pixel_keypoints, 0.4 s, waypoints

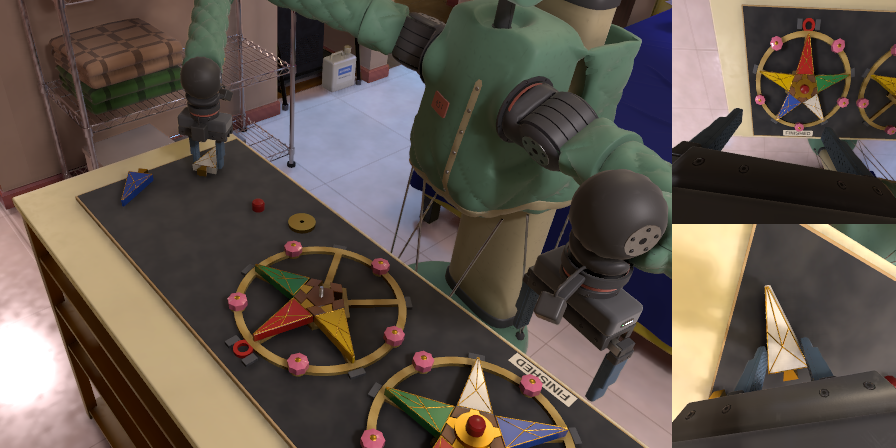R -296 -147 1441, -6 78 63, 98 18 -13, 47. L 264 152 738, -6 78 63, -49 -57 66, 110. Camera 842, 6 -78 -63

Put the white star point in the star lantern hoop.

R377319460368388462393394463 L751581500683635500762750500
